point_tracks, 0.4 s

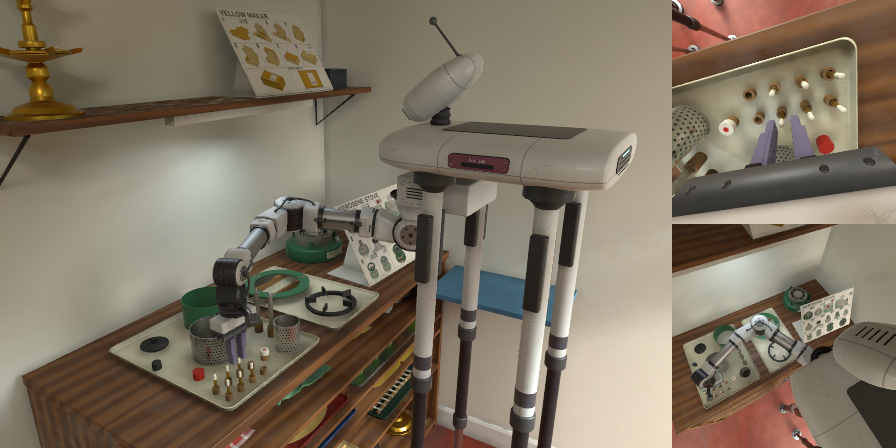R -243 325 1240, 2 95 31, -58 26 -77, 20. Base. Camera 1613, -2 -95 -31
0: (232.1, 311.3, 1.202)
1: (241.9, 351.4, 1.255)
2: (230.1, 358.9, 1.224)
base: (0.000, 0.000, 0.000)

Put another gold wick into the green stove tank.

0: (233.2, 311.2, 1.203)
1: (243.0, 351.2, 1.256)
2: (231.2, 358.8, 1.225)
